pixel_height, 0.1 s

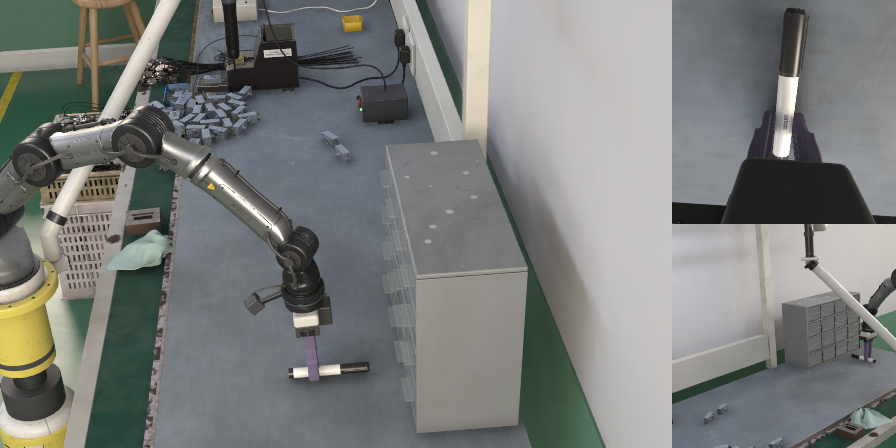R -86 1147 1393, 5 100 1, 7 0 -100, 16. Camera 1168, -2 53 85, 100 4 0

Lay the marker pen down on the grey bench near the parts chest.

R313370016500500500484
